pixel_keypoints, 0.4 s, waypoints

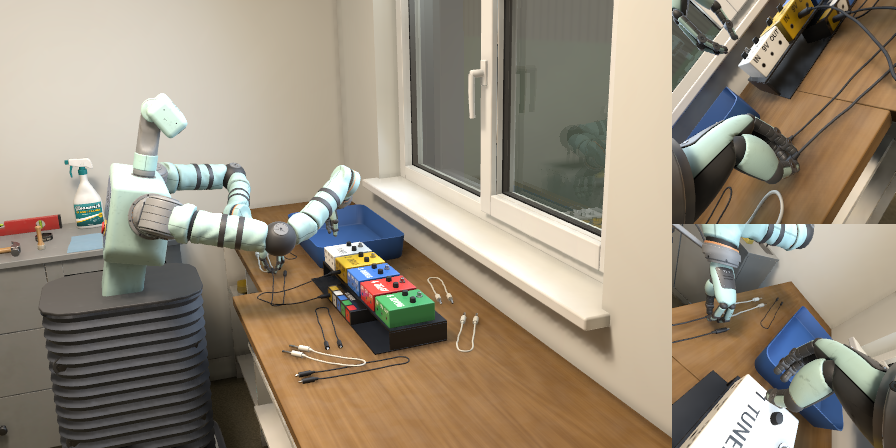R -8 22 2199, 5 95 29, -29 -27 92, 20, tips 13 23 104, 20 56 105, 5 55 106. L -199 143 2281, 5 96 28, -100 6 -3, 5, tips 13 -30 104, 20 -47 105, 5 -48 105. Base. Camera 804, -5 -96 -29

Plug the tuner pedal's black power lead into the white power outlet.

R480463504484522507479519501t500501500i500500500m500500500 L421487500422543499427541501t502481492i497508496m500508496 B500500500
